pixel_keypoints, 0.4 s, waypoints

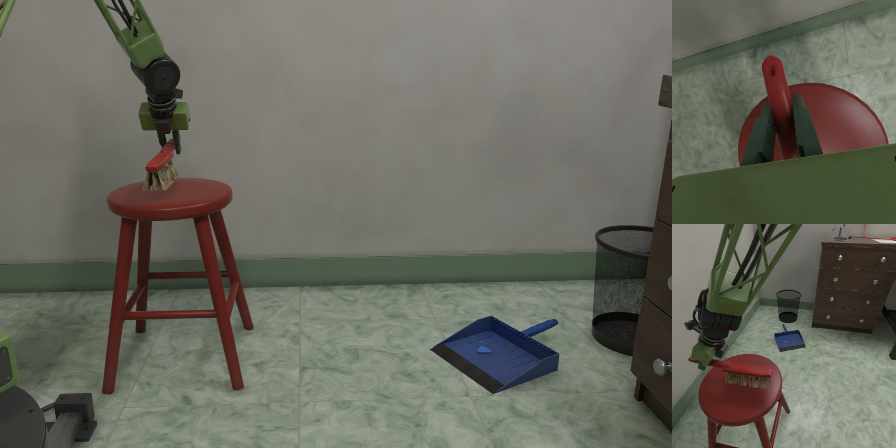R -416 -181 1562, -3 70 71, 100 -2 6, 21. Base. Camera 824, 0 -95 -31

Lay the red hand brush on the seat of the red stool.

R332340500336397501343396500 B500500500
